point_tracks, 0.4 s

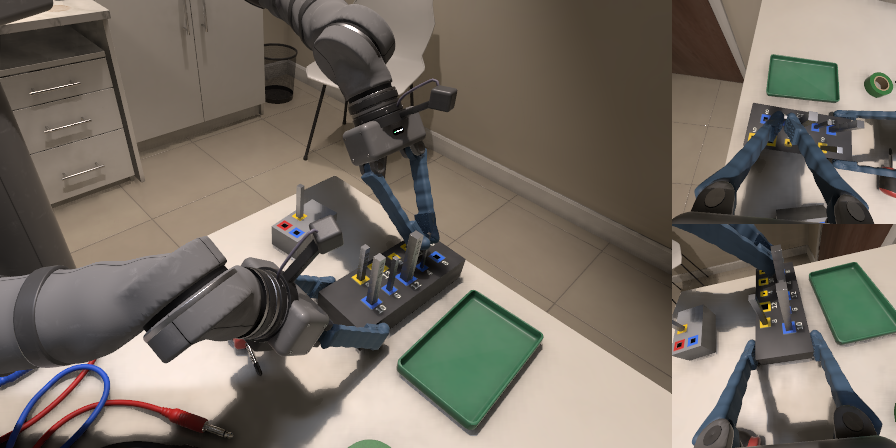R 15 107 562, 52 20 83, 66 52 -54, 80. L 112 18 594, 36 92 16, -74 39 -55, 2. Camera 465, 7 -77 -64
0: (287.3, 305.2, 0.462)
1: (320.8, 286.0, 0.589)
2: (375.7, 336.8, 0.535)
10: (389.5, 149.5, 0.575)
11: (415.6, 240.4, 0.588)
12: (426.6, 233.4, 0.600)

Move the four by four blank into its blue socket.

0: (287.3, 305.3, 0.462)
1: (323.2, 288.3, 0.586)
2: (372.9, 334.3, 0.537)
10: (389.3, 158.0, 0.580)
11: (415.4, 247.6, 0.594)
12: (425.2, 241.4, 0.605)
